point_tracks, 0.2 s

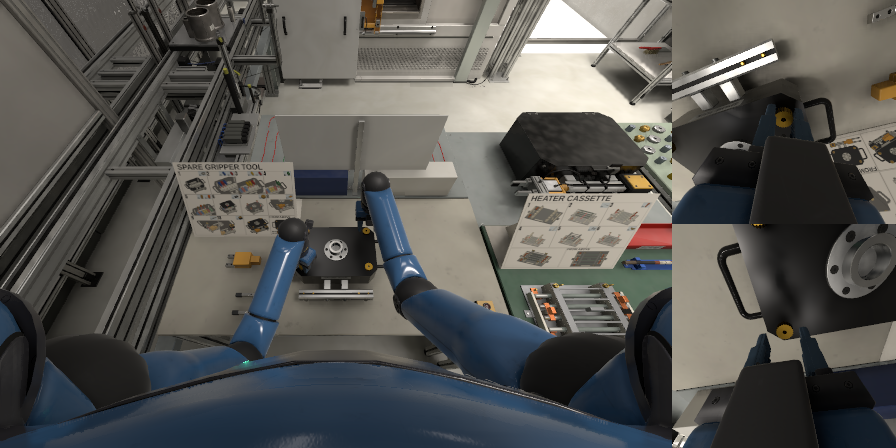R 111 9 901, 0 53 85, -100 -1 1, 44. L -111 139 851, 0 53 85, -87 -42 26, 25. Base. Head 0 58. Camera 906, 0 -53 -85
0: (370.3, 205.8, 0.799)
1: (375.4, 225.7, 0.901)
2: (357.4, 225.5, 0.901)
10: (297.2, 248.7, 0.749)
11: (296.2, 261.6, 0.857)
12: (307.3, 267.8, 0.845)
base: (0.000, 0.000, 0.000)
head: (-0.002, 1.012)

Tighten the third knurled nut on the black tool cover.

0: (370.3, 205.8, 0.799)
1: (375.5, 225.8, 0.901)
2: (357.4, 225.6, 0.901)
10: (297.4, 249.6, 0.752)
11: (297.9, 263.3, 0.858)
12: (305.8, 267.7, 0.850)
head: (0.000, 1.013)
